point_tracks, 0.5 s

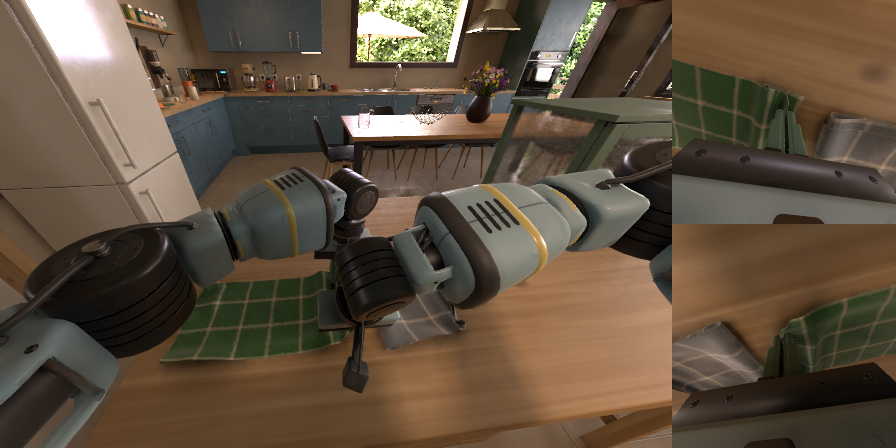R 20 184 408, -9 60 79, -99 2 -13, 2. L -1 118 503, -14 82 55, 98 5 17, 2. Base. Head -8 35. Camera 1215, 0 -82 -57
0: (357.7, 303.1, 0.313)
1: (352.3, 323.6, 0.409)
2: (340.1, 324.6, 0.407)
10: (343.0, 233.1, 0.437)
11: (339.4, 275.7, 0.505)
12: (329.8, 275.7, 0.502)
base: (0.000, 0.000, 0.000)
head: (-0.141, 0.610)

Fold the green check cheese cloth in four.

0: (354.1, 293.3, 0.299)
1: (351.2, 316.6, 0.396)
2: (337.7, 317.8, 0.393)
10: (339.4, 222.7, 0.423)
11: (338.5, 268.0, 0.491)
12: (328.7, 268.2, 0.488)
head: (-0.140, 0.612)
